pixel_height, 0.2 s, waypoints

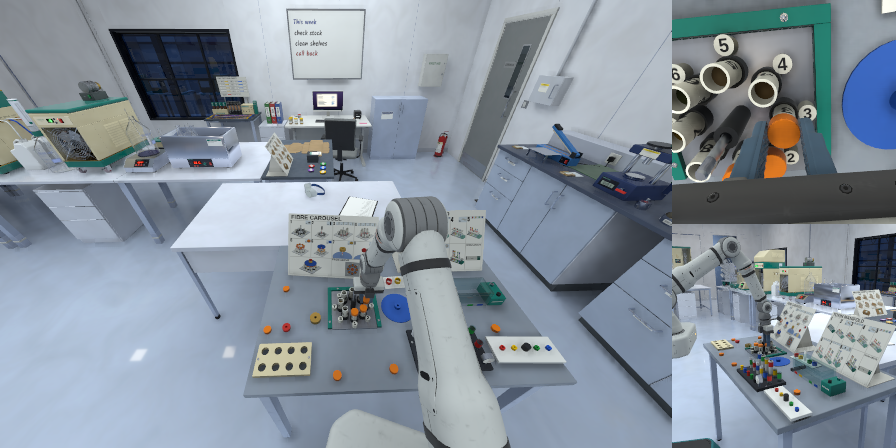R 122 787 541, 0 100 5, 100 0 3, 28. Base. Camera 857, 0 60 80, 100 0 0

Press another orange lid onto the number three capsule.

R365300060494500501487 B500500500
